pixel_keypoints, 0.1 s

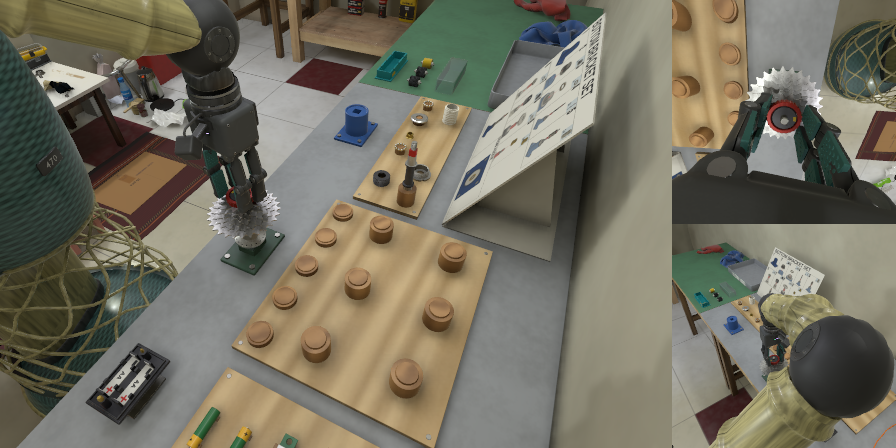R -149 -55 615, 1 68 74, -78 -45 43, 42. Camera 546, -1 -68 -73

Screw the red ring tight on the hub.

R386344501407461496399432503
